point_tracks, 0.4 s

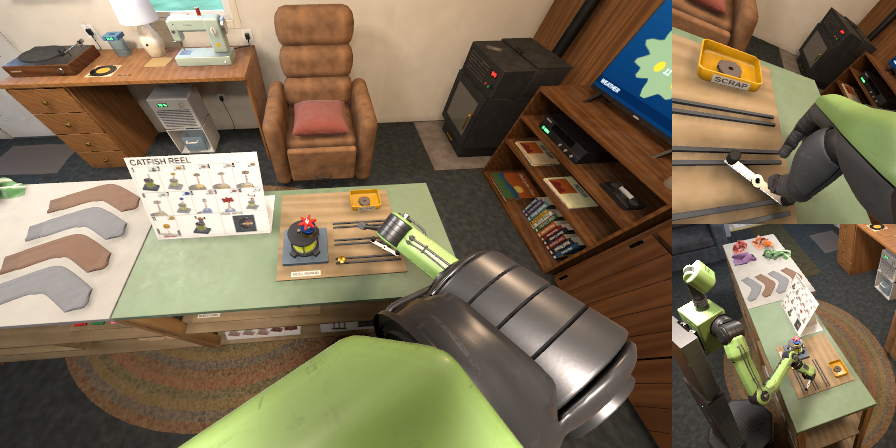R 175 44 777, 0 57 82, 45 -74 51, 12, tips 15 27 124, 15 66 125, 6 43 75, -10 40 66. Base. Head -31 56. Camera 759, 0 -56 -83
0: (394.9, 214.5, 0.678)
1: (385.7, 239.7, 0.768)
2: (388.9, 232.4, 0.785)
3: (0.015, 0.027, 0.124)
4: (0.015, 0.066, 0.125)
5: (0.006, 0.043, 0.075)
6: (-0.010, 0.040, 0.066)
base: (0.000, 0.000, 0.000)
head: (-0.539, 0.974)

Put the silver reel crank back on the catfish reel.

0: (393.4, 220.0, 0.698)
1: (385.1, 243.7, 0.789)
2: (387.2, 236.1, 0.806)
4: (0.015, 0.067, 0.125)
6: (-0.010, 0.040, 0.067)
head: (-0.537, 0.973)
